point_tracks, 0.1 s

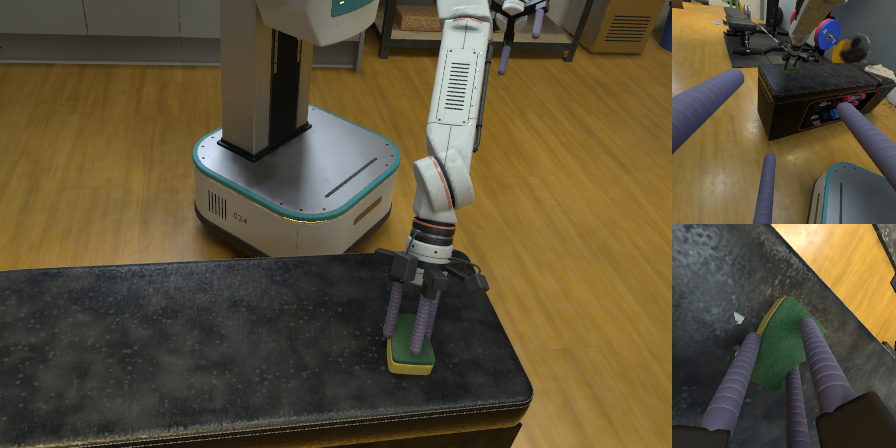R 113 175 939, -17 96 20, 13 22 -97, 52. L 361 -381 1306, -29 76 -58, -87 -46 -17, 116. Camera 1207, 10 -77 -63
0: (424.9, 262.5, 0.915)
1: (403.4, 327.9, 0.974)
2: (414.9, 346.8, 0.904)
10: (511.6, 12.5, 1.376)
11: (478.0, 27.6, 1.295)
12: (530.6, 60.3, 1.318)

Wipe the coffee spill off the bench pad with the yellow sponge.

0: (406.8, 266.1, 0.906)
1: (386.2, 332.1, 0.964)
2: (396.3, 351.1, 0.896)
10: (511.7, 12.5, 1.376)
11: (478.0, 27.7, 1.295)
12: (530.7, 60.3, 1.318)
